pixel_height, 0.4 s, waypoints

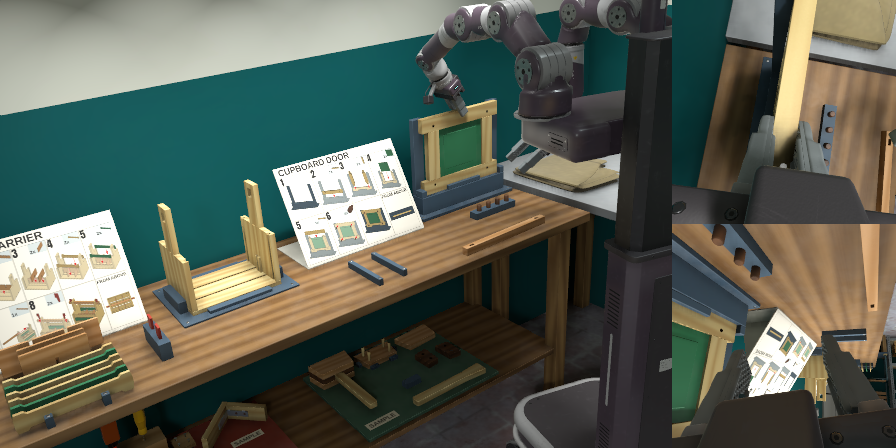R 490 646 1926, -74 67 -5, 25 21 -94, 66. L 352 517 2111, 45 84 30, 54 1 -84, 20. Base. Camera 832, -4 38 92, 100 9 0

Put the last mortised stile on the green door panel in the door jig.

R516161186 L459110314500499500522 B500500500
